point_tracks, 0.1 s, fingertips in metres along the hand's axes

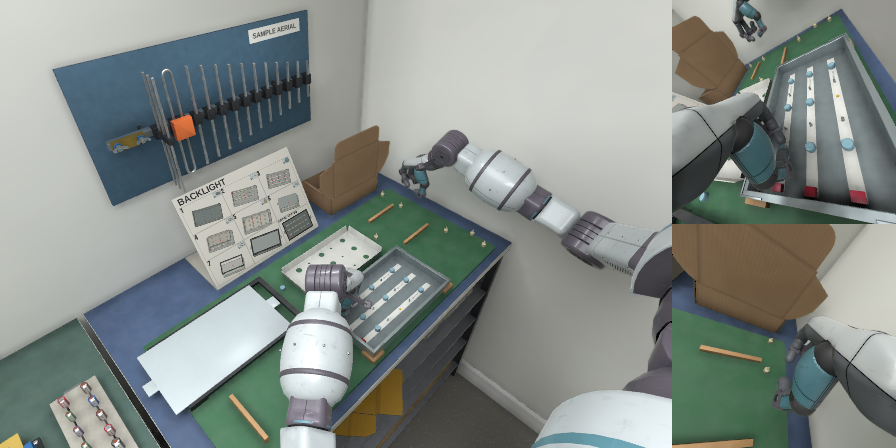R 263 -116 1413, -1 76 65, -44 -59 68, 16, tips 24 33 133, 26 83 135, 9 54 93. L 37 228 1139, -1 75 67, -34 63 -70, 2, tips 24 -41 133, 27 -71 135, 9 -56 79. Base. Camera 1783, 1 -76 -65
0: (415.8, 159.6, 1.335)
1: (414.0, 192.3, 1.401)
2: (408.2, 186.8, 1.425)
3 thumb: (0.024, 0.033, 0.133)
4 index: (0.026, 0.083, 0.135)
5 middle: (0.009, 0.054, 0.093)
10: (349.5, 276.4, 1.059)
11: (347.0, 307.9, 1.131)
12: (349.5, 301.8, 1.147)
13 thumb: (0.024, -0.041, 0.133)
14 index: (0.027, -0.071, 0.135)
15 middle: (0.009, -0.056, 0.079)
base: (0.000, 0.000, 0.000)

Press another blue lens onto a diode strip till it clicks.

0: (415.3, 158.9, 1.335)
1: (413.6, 191.6, 1.401)
2: (407.7, 186.0, 1.426)
3 thumb: (0.024, 0.032, 0.133)
5 middle: (0.008, 0.054, 0.093)
10: (349.5, 278.8, 1.065)
11: (347.1, 309.9, 1.137)
12: (349.4, 304.5, 1.151)
13 thumb: (0.027, -0.063, 0.122)
14 index: (0.032, -0.051, 0.124)
